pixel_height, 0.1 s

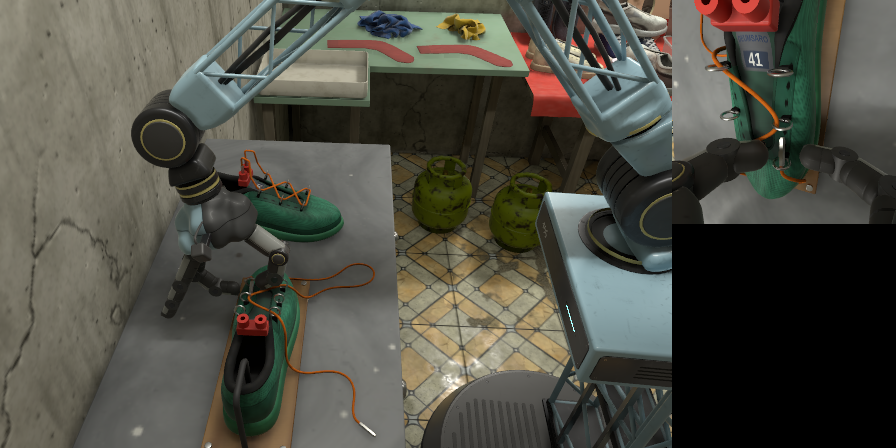R -128 623 567, 30 94 -15, -95 30 0, 27, tips 0 -26 158, 30 125 157, 0 24 160, -30 124 157. Camera 701, 1 65 76, 100 -1 0

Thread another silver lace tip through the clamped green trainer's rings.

R249287078500500500496t500503500i500500500m500497501r500500501
